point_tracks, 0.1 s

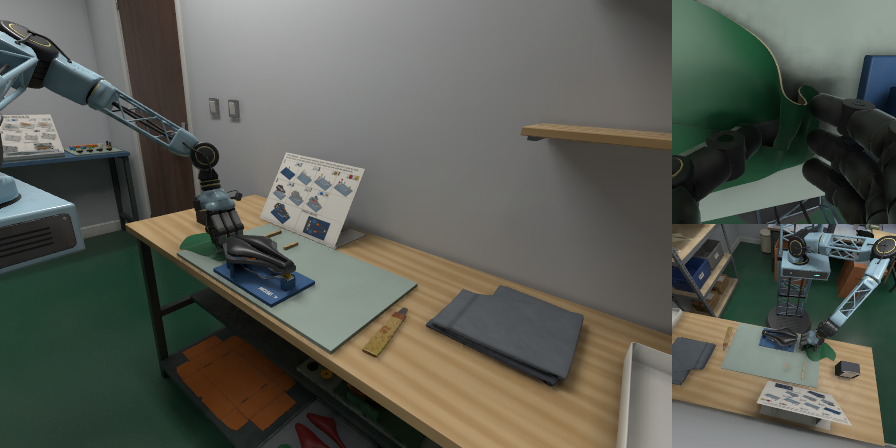R -359 63 1103, 16 97 17, 73 0 -68, 36, tips 0 -31 176, 30 28 178, 0 29 179, -30 28 178. Base. Camera 514, 4 -93 -36
0: (214.6, 205.9, 1.082)
1: (218.4, 242.3, 1.122)
2: (227.3, 243.1, 1.084)
3: (0.000, -0.031, 0.176)
4: (0.030, 0.028, 0.178)
5: (0.000, 0.029, 0.179)
6: (-0.030, 0.028, 0.178)
base: (0.000, 0.000, 0.000)

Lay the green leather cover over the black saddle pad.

0: (213.5, 202.9, 1.081)
1: (217.3, 239.5, 1.121)
2: (226.4, 240.1, 1.082)
4: (0.030, 0.029, 0.178)
